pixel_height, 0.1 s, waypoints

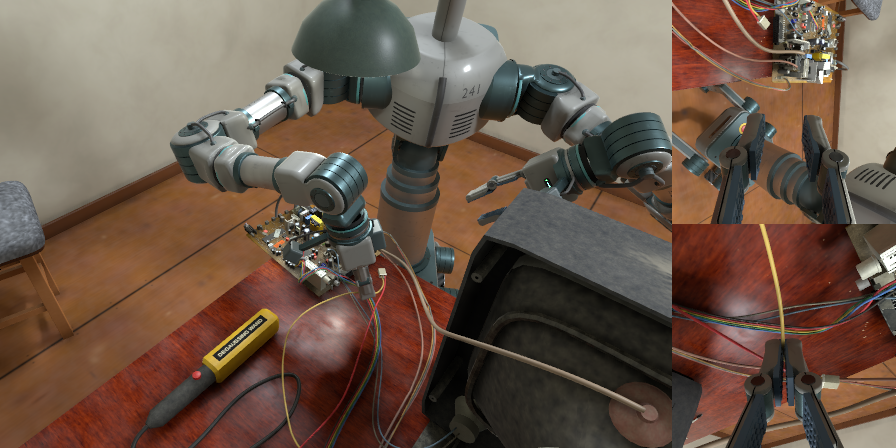R 78 571 509, 27 96 0, -16 5 99, 1. L 255 435 570, -66 70 28, -52 -69 51, 30. Base. Camera 636, 3 65 76, 100 -5 0

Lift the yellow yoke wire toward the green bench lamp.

R355263103481481491499 L482205201500499500500
